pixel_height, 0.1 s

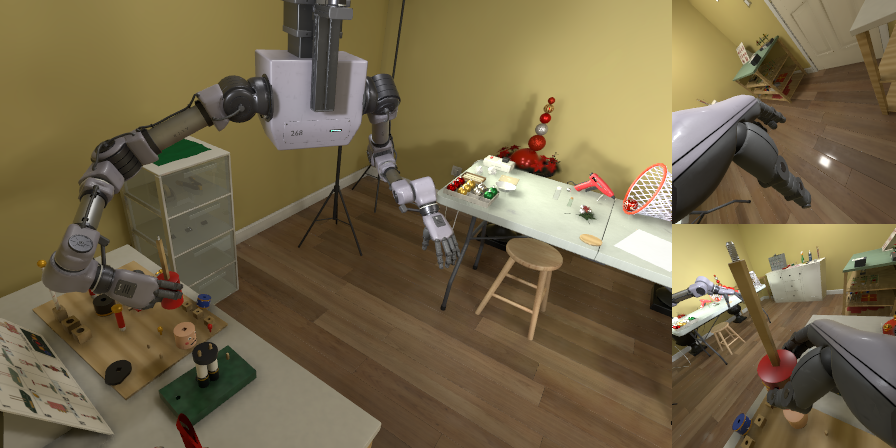R -370 677 780, 30 64 70, 92 1 -40, 48, tips 15 15 124, 23 78 125, 5 78 125, -12 43 56, -28 40 50. L 379 746 1083, 15 99 -4, -34 9 94, 96, tips 15 12 123, 26 -105 124, 5 -106 125, -16 -106 122, -40 -102 103. Base. Camera 898, 4 51 86, 100 -7 0

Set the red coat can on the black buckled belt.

R178298227500526499485t505541486i498478495m500479494r500500500l500500500 L433255152
